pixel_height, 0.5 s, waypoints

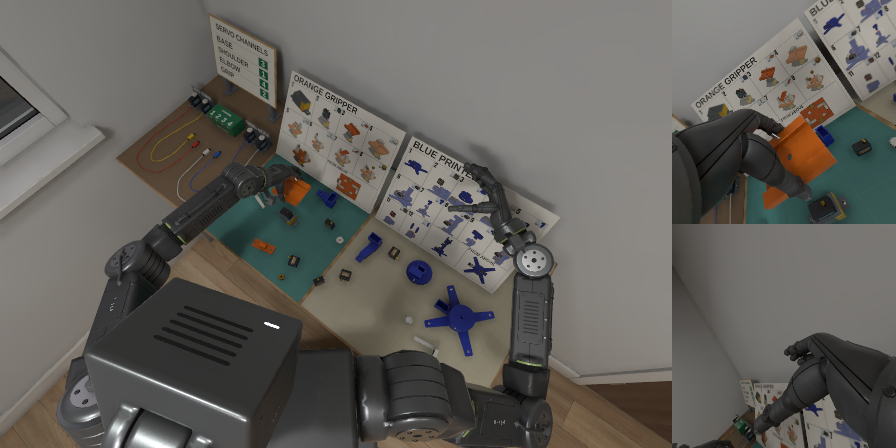R 242 656 398, -89 12 45, 40 -29 87, 81, tips 13 -10 103, 18 89 104, 3 90 105, -11 90 102, -24 88 86. L -163 879 540, 17 99 1, -58 11 -81, 73, tips 13 3 105, 19 -83 106, 6 -80 106, -8 -35 47, -18 -35 43. Base. Camera 1049, -3 90 43, 100 4 0

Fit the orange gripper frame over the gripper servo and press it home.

R460187393500500500500 L287191118499504519485t500490501i500504501m500507500r500500500l500500500 B500500500
